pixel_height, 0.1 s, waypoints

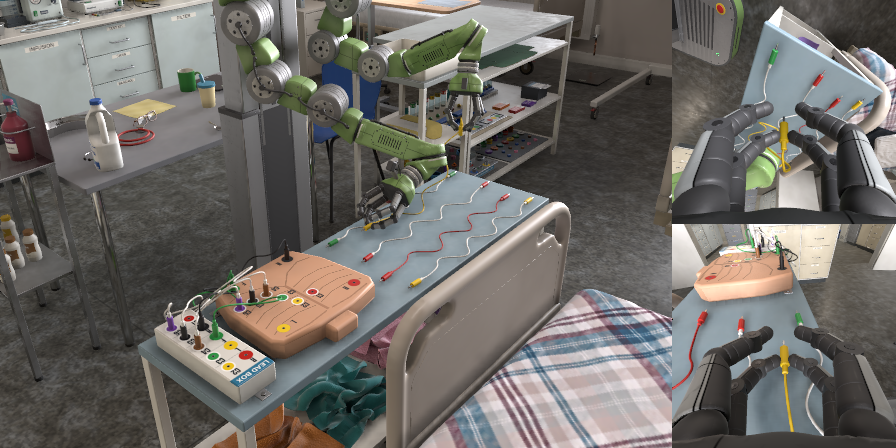R 58 808 1506, -68 40 -62, -67 1 74, 23, tips 18 -19 147, 18 19 146, -18 12 145, -18 -11 144. L 337 688 1824, -11 94 -33, 95 0 -31, 23, tips 18 20 147, 18 -20 146, -18 -11 145, -18 12 145. Base. Camera 855, -2 48 88, 100 3 0

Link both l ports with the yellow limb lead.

R366210070513504480499t500500500i500500500m497485493r501514493 L459125168500500500500t500500500i500500500m498515493r498486493 B500500500
